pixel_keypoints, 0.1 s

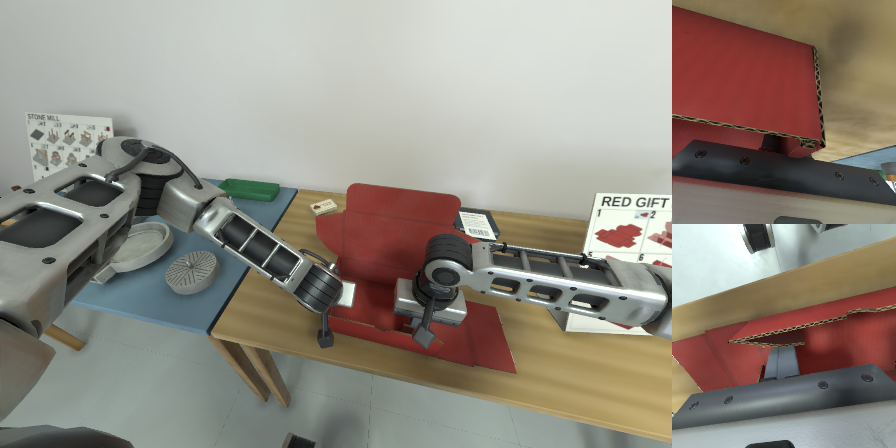R 162 212 461, 0 76 64, -97 -15 19, 0. L -7 163 545, 10 31 94, -97 -16 16, 10. Base. Camera 1260, 0 -77 -64

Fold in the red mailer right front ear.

R610593527598645520585640523 L491603521492600517500603521
